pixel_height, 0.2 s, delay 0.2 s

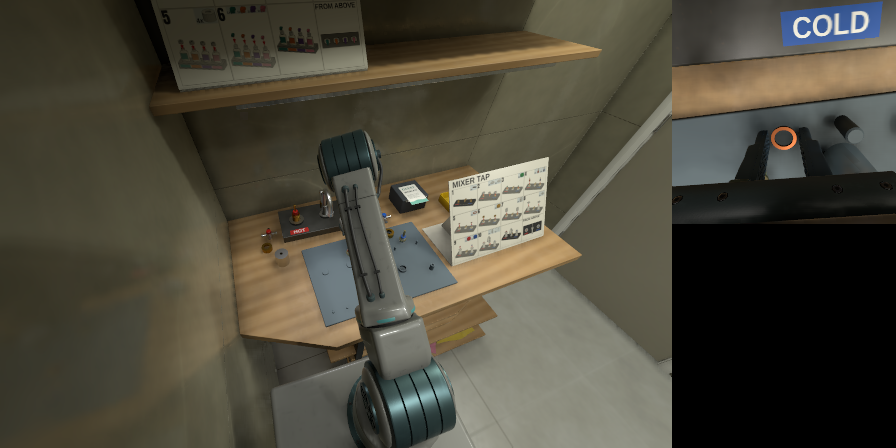R 70 752 637, 0 100 0, 96 0 29, 32. Base. Head -17 46. Camera 772, 0 72 70, 100 0 0

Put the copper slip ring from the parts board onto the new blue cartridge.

R354241019500500500494 B500500500
